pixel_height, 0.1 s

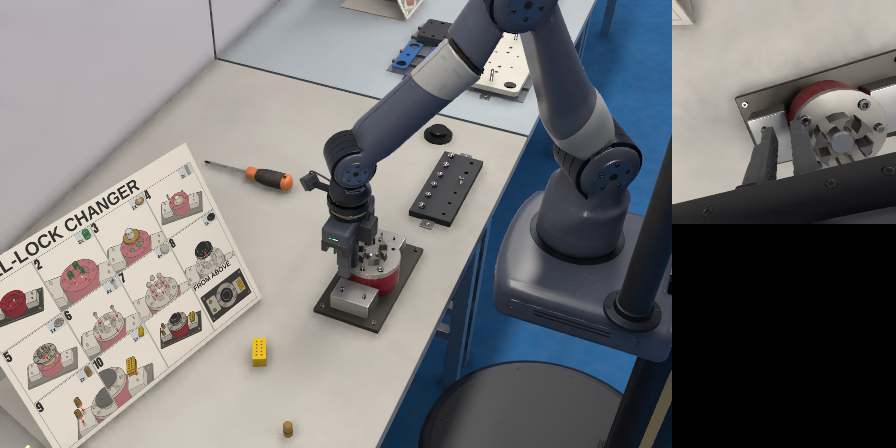R 23 992 1019, 0 100 0, 41 0 91, 16. Base. Camera 1069, 0 66 75, 100 0 0

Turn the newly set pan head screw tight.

R347263077500500500501
